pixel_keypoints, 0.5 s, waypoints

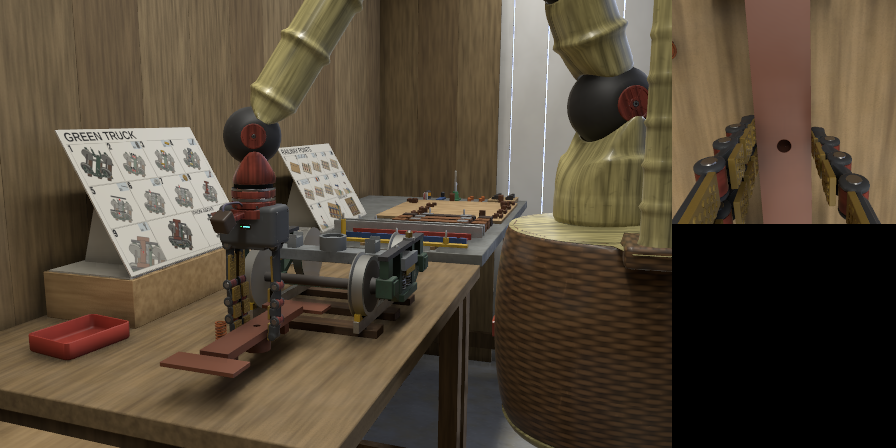R -118 148 947, 0 99 16, 93 5 -36, 43. Base. Camera 364, -1 -99 -16

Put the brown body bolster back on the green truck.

R425423509410540503444542514 B500500500
